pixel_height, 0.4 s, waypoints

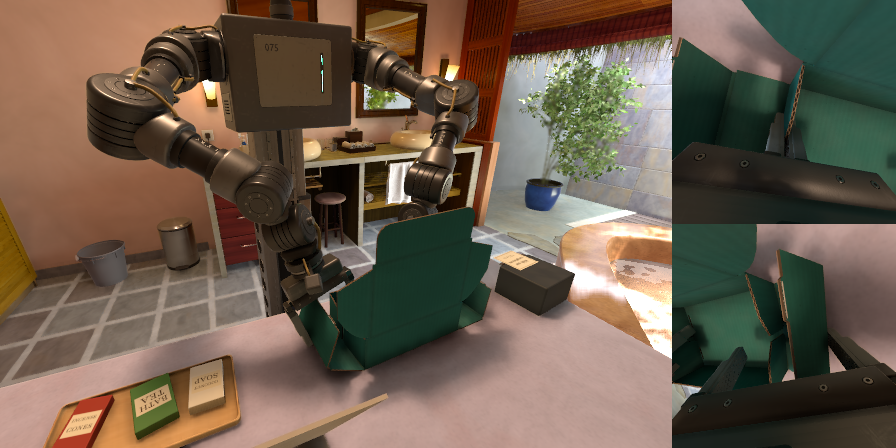R -10 403 467, 35 93 -5, -83 29 -48, 110. L 223 437 544, 20 90 -39, -89 0 -46, 3. Base. Camera 455, 0 39 92, 100 1 0

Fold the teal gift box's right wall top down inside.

R347298092511494478499 L437309013498500499501
